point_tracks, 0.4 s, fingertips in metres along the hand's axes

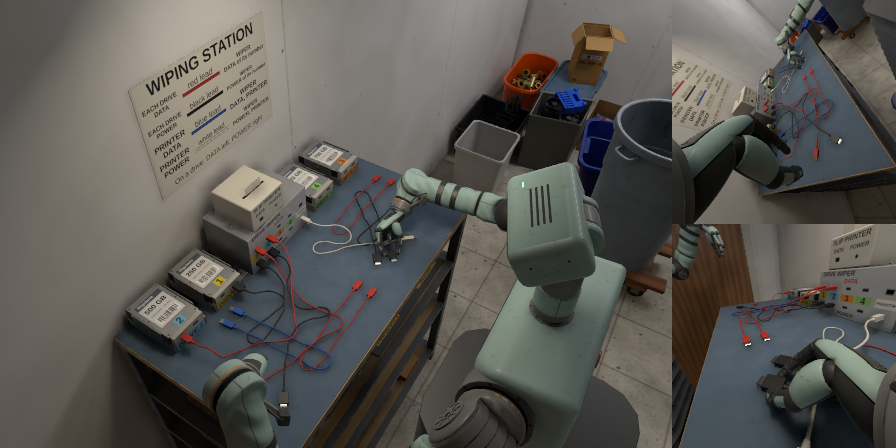R 152 77 1492, 16 99 -3, -98 15 -15, 9, tips 14 24 104, 13 54 105, 5 37 54. L -148 294 971, -17 68 72, -13 71 -70, 11, tips 13 -23 104, 13 -56 105, 5 -37 62. Base. Camera 1132, 0 -70 -71
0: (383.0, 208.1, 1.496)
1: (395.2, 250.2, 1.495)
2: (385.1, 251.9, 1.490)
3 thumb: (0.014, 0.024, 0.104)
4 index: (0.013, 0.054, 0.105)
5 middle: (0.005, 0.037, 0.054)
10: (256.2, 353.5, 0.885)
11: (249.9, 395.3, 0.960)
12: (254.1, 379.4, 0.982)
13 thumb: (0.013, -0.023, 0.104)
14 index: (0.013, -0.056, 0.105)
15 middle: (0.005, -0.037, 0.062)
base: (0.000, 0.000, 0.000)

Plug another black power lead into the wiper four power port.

0: (383.2, 206.4, 1.491)
1: (393.9, 248.9, 1.489)
2: (386.9, 250.1, 1.486)
3 thumb: (0.014, 0.032, 0.102)
4 index: (0.014, 0.045, 0.103)
5 middle: (0.005, 0.038, 0.053)
10: (256.2, 353.4, 0.885)
11: (250.0, 395.3, 0.960)
12: (254.2, 379.3, 0.982)
14 index: (0.012, -0.056, 0.105)
